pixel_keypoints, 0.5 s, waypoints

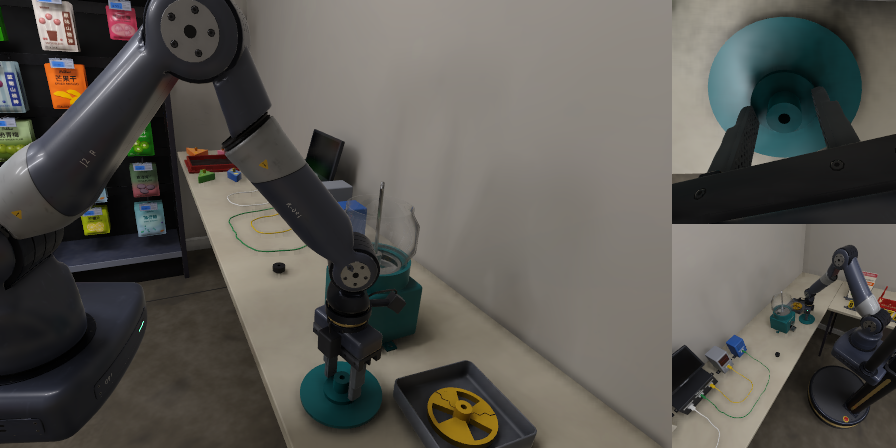R 11 258 637, -6 92 39, 64 34 -69, 50. Camera 518, 5 -92 -39

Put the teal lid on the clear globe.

R510642502497720484513742518
